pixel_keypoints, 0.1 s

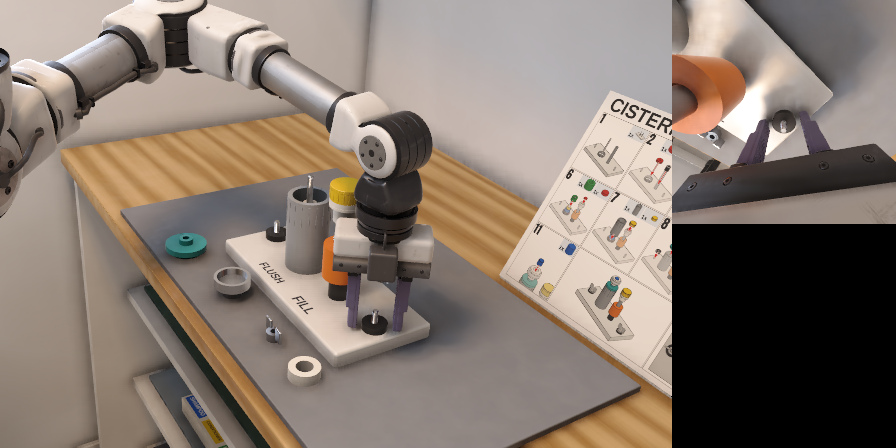R 47 113 961, -7 88 47, 100 8 -2, 44. Base. Camera 595, 7 -88 -47

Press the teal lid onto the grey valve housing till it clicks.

R547501497512628497565635497 B500500500
